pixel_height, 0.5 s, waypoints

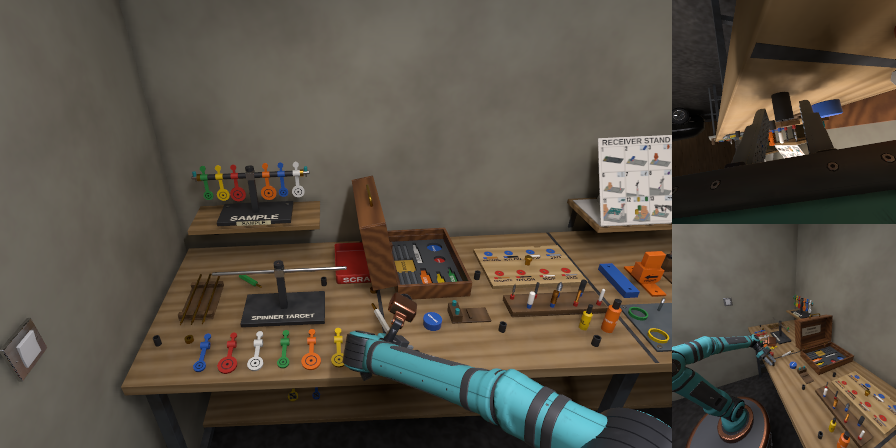R 179 912 807, 66 59 46, -57 0 82, 34. Base. Camera 939, -2 52 86, 100 4 0

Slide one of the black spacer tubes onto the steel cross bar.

R415355017500500500500 B500500500
